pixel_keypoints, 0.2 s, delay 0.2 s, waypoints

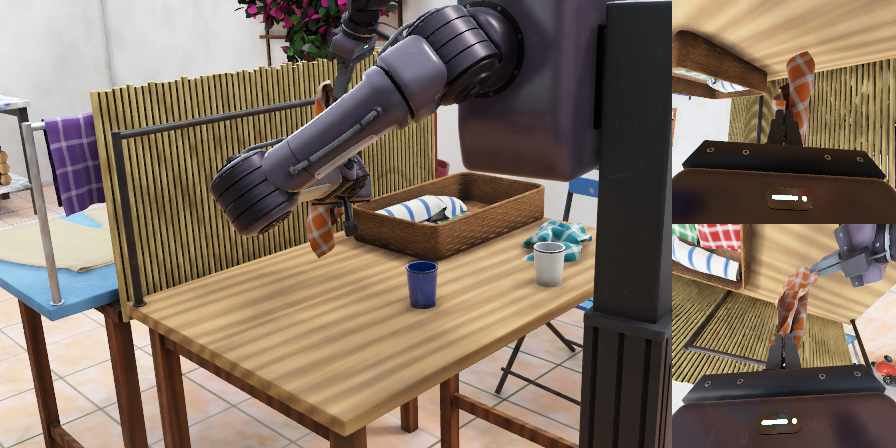R 8 -263 1509, -26 77 59, -46 44 -77, 2. L 1 -44 1524, -7 22 97, -99 6 -9, 2. Camera 583, -5 -95 -29

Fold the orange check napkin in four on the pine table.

R520218502507298503501304500 L496439495492465495500464494
